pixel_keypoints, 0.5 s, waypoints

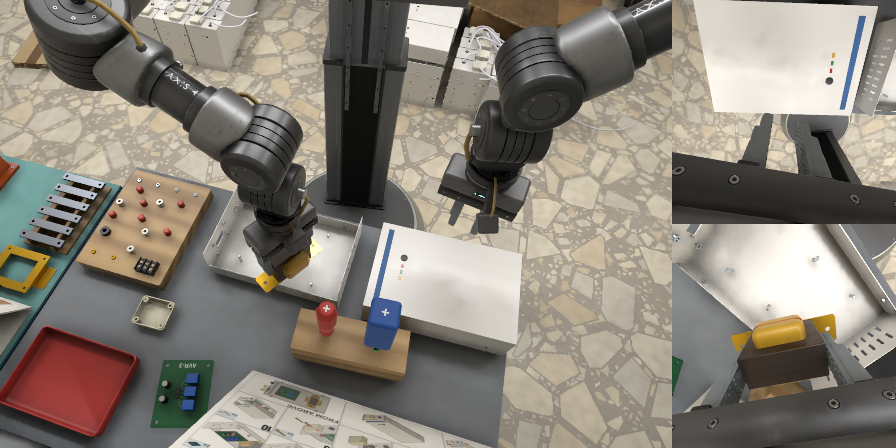R -86 52 770, 0 50 86, 74 -58 34, 76. L 207 -4 700, 0 50 86, -89 -39 22, 26. Base. Camera 794, 0 -51 -86

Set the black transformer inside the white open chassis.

R474467531468551523486492532 L650427501 B500500500
